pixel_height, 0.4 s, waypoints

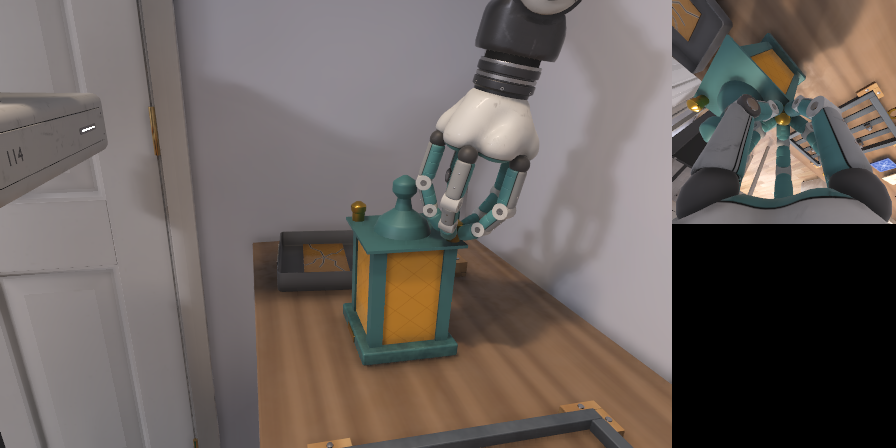R 141 165 464, -16 98 11, 3 12 -99, 15, tips 0 -16 146, 14 -4 145, 8 13 145, -10 12 147, -15 -6 147. Base. Camera 342, 0 34 94, 100 -1 0

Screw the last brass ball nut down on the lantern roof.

R454223176483597512485t500511494i487505493m493491494r510487491l516506490 B500500500
